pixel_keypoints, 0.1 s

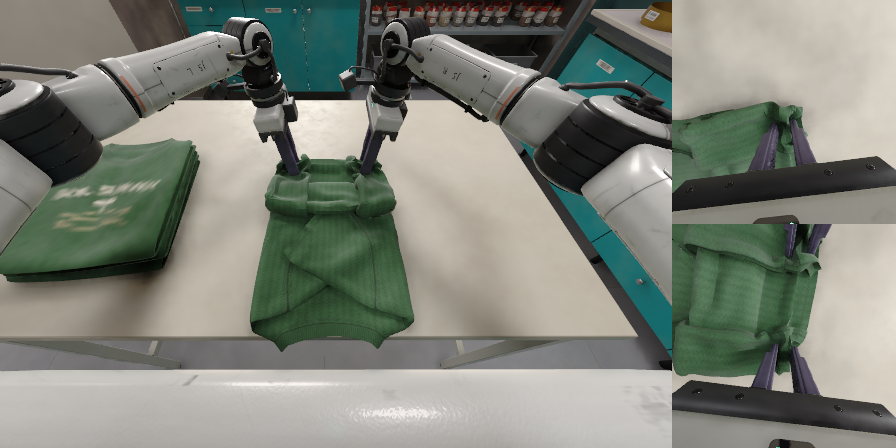R 72 -147 602, -15 56 81, -3 -82 56, 23. L -104 -144 599, 14 57 81, -2 -82 58, 23. Base. Head 0 55. Camera 1225, 0 -58 -82

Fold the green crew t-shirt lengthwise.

R542349505529421506527406500 L441351505458408500457423507
